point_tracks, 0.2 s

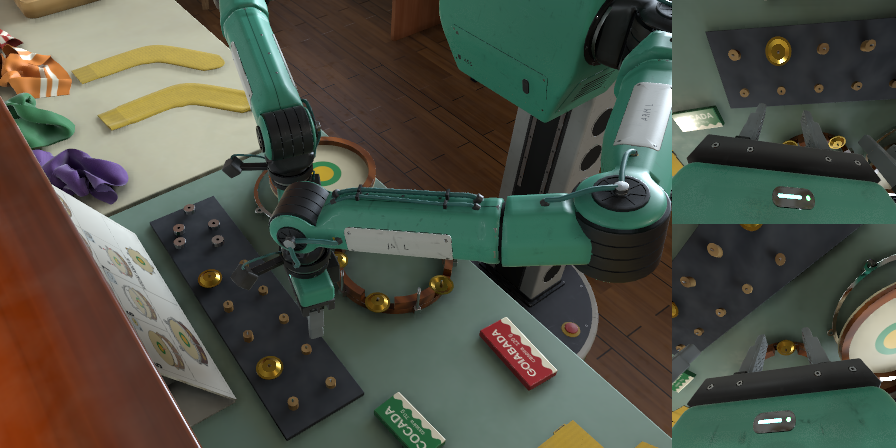R -66 14 1096, 3 71 71, -13 -70 71, 52. L -40 137 976, 1 70 71, -33 -67 66, 52. Base. Camera 877, -1 -71 -71
0: (290.6, 177.7, 1.012)
1: (297.9, 246.6, 1.071)
2: (294.4, 216.5, 1.122)
10: (304.7, 261.2, 0.890)
11: (301.5, 295.5, 1.000)
12: (316.0, 332.2, 0.952)
base: (0.000, 0.000, 0.000)

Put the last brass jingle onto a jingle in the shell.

0: (252.2, 187.3, 1.007)
1: (265.9, 255.3, 1.067)
2: (254.4, 226.5, 1.116)
10: (284.2, 278.1, 0.883)
11: (279.8, 312.3, 0.991)
12: (299.7, 347.7, 0.945)
